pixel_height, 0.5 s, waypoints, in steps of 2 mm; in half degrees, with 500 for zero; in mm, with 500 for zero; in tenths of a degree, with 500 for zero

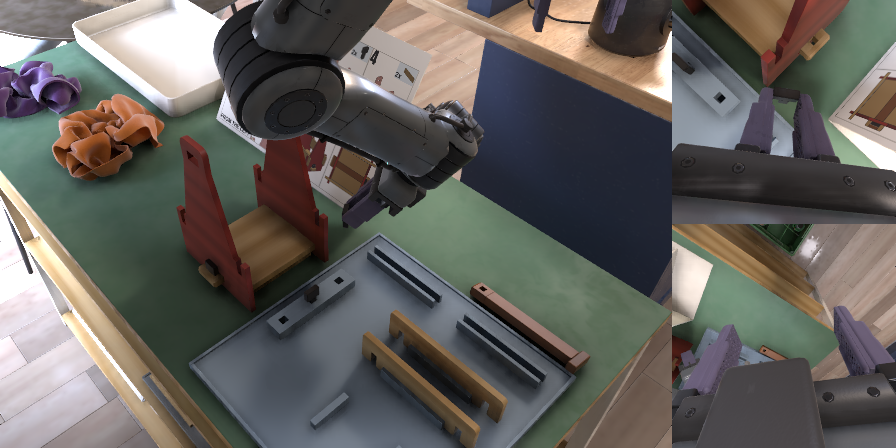R 355 446 883, 0 100 0, 100 0 -4, 94. L 29 669 705, -59 80 12, 21 1 98, 23. Base. Camera 1628, 0 70 71, 100 0 0

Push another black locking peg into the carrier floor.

R573020591 L331191478500435501477 B500500500
